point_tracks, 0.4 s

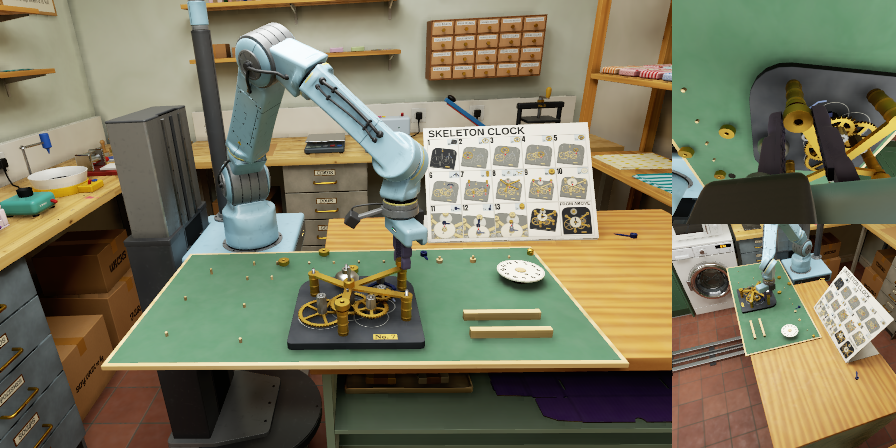R 125 63 864, 5 93 37, 27 35 -90, 24. Base. Camera 482, -5 -92 -38
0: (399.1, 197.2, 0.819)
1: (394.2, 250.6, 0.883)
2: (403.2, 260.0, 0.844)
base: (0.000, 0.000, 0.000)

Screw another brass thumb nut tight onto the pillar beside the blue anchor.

0: (405.1, 198.2, 0.818)
1: (408.8, 252.6, 0.876)
2: (399.8, 259.7, 0.850)
